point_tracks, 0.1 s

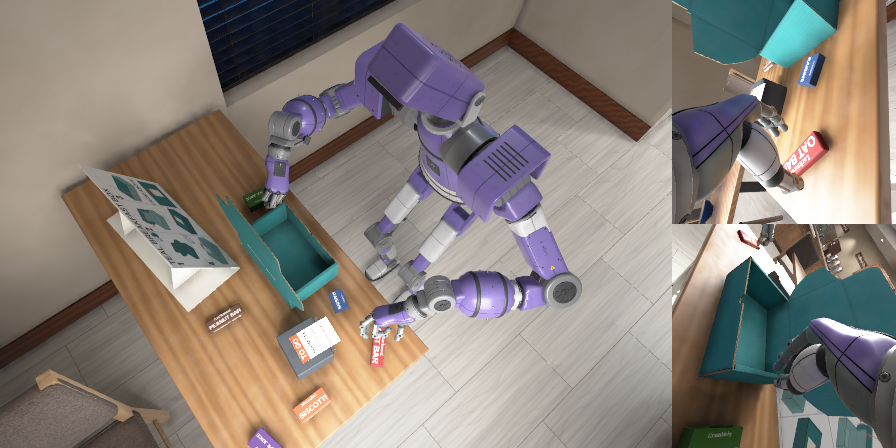R -192 -72 1326, -45 53 71, 20 84 -50, 5, tips 15 39 124, 24 57 126, 6 60 125, -10 40 66. L 124 300 1241, -13 80 59, 99 16 0, 69, tips 15 -5 125, 24 -88 126, 6 -89 125, -10 -40 66. Base. Camera 1291, 2 -46 -89
0: (284.1, 172.8, 1.241)
1: (268.0, 194.7, 1.333)
2: (269.1, 201.6, 1.320)
3: (0.015, 0.039, 0.124)
4: (0.024, 0.057, 0.126)
5: (0.006, 0.060, 0.125)
6: (-0.010, 0.040, 0.066)
10: (389.9, 302.9, 1.170)
11: (397.0, 336.5, 1.241)
12: (364.7, 331.1, 1.241)
13: (0.015, -0.005, 0.125)
14: (0.024, -0.088, 0.126)
15: (0.006, -0.089, 0.125)
16: (-0.010, -0.040, 0.066)
base: (0.000, 0.000, 0.000)

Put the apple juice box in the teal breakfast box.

0: (284.1, 172.8, 1.241)
1: (268.1, 195.3, 1.332)
2: (269.0, 200.9, 1.322)
3: (0.015, 0.043, 0.124)
4: (0.024, 0.052, 0.126)
5: (0.006, 0.055, 0.125)
14: (0.024, -0.089, 0.126)
15: (0.006, -0.088, 0.125)
16: (-0.009, -0.040, 0.066)
